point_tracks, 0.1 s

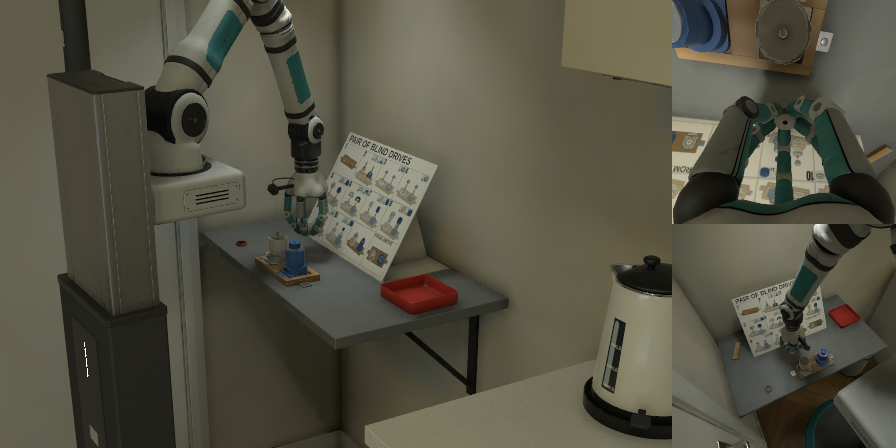R -71 11 2271, 1 95 31, 32 -30 90, 23, tips 0 -18 147, 18 -5 146, 12 17 146, -11 16 147, -17 -6 147. Base. Camera 792, -1 -95 -31
0: (305.8, 180.8, 2.234)
1: (303.7, 230.0, 2.252)
2: (309.6, 224.8, 2.290)
3: (0.000, -0.018, 0.147)
4: (0.018, -0.005, 0.146)
5: (0.012, 0.017, 0.146)
6: (-0.011, 0.016, 0.147)
7: (-0.017, -0.006, 0.147)
base: (0.000, 0.000, 0.000)

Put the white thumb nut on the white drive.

0: (302.1, 178.0, 2.225)
1: (303.1, 226.5, 2.249)
2: (302.9, 223.1, 2.275)
3: (0.000, -0.009, 0.143)
4: (0.007, -0.002, 0.140)
5: (0.004, 0.007, 0.140)
6: (-0.003, 0.005, 0.140)
7: (-0.005, -0.002, 0.140)
